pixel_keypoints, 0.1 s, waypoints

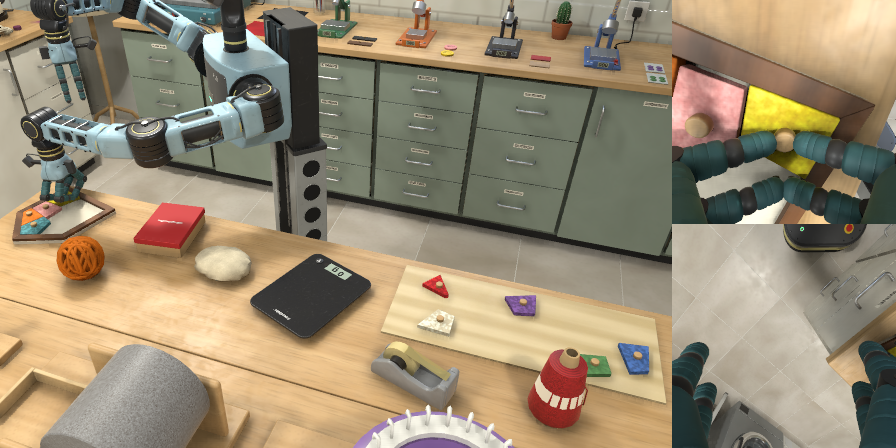R -736 -379 1617, 0 81 58, 45 52 -73, 112, tips 19 -66 131, 19 66 131, -19 66 131, -19 -66 131. L -701 -61 1525, 5 82 57, 23 -56 79, 9, tips 18 13 108, 19 -12 108, -19 -6 108, -19 6 108. Base. Camera 851, 0 -81 -58

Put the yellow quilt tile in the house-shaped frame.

R226233500235284500240309500i500500500 L220404500239458502230470498t500501500i500499500m500499501r500501500 B500500500
